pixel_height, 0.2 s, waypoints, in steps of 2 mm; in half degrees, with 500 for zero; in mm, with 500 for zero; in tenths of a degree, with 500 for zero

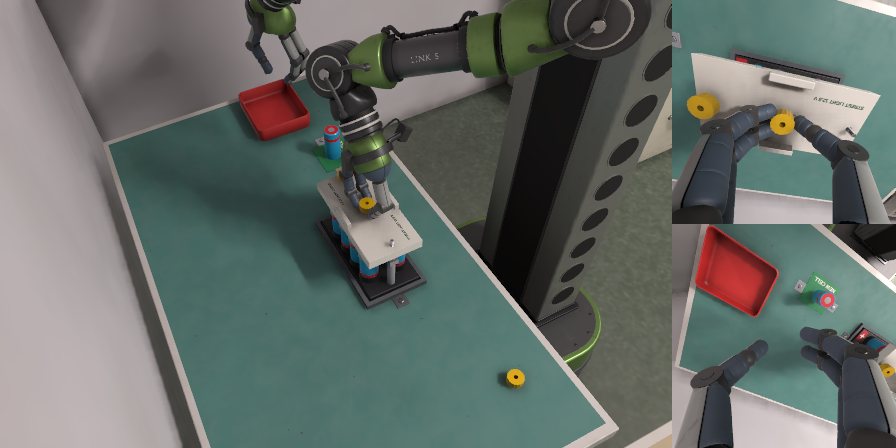R -144 653 932, 0 100 0, 87 0 -49, 35, tips 0 -26 145, 12 26 146, -12 26 146. L 9 724 651, -1 100 1, 54 1 -84, 17, tips 0 18 145, 12 -17 146, -12 -16 146. Base. Camera 1557, -4 76 64, 100 6 0

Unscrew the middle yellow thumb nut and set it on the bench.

R278069452500500500501t500500500i500500500m500500500 L366202417500417498486t500491497i500505499m500505499 B500500500
